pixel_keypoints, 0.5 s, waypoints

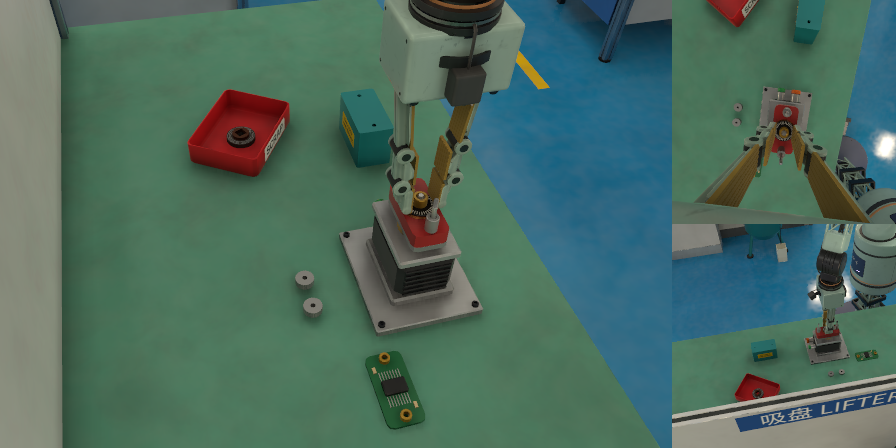R 106 -44 821, -4 68 73, 96 -17 21, 32. Base. Camera 732, 3 -68 -73

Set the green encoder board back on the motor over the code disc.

R605276452567411456611400458 B500500500
